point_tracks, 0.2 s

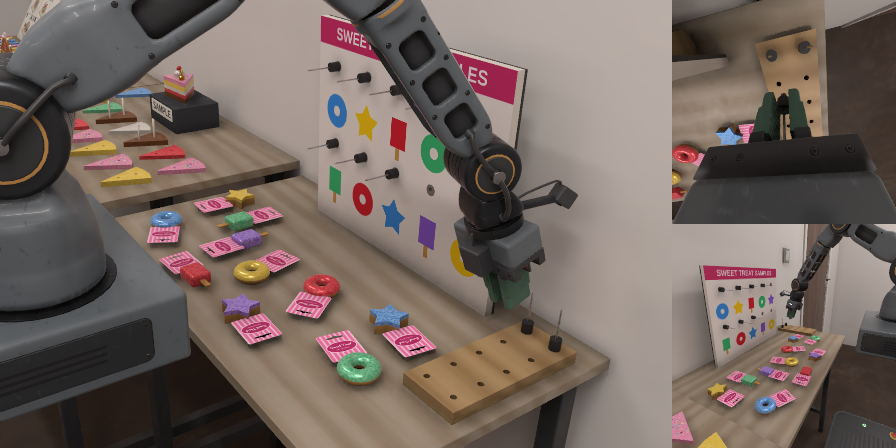R 220 85 920, 28 82 50, 54 29 -79, 15. Camera 571, 3 -90 -43
0: (491.2, 211.3, 0.861)
1: (498.1, 284.6, 0.934)
2: (517.9, 294.5, 0.907)

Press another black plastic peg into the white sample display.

0: (459.7, 204.2, 0.870)
1: (484.4, 272.3, 0.941)
2: (495.1, 277.5, 0.924)
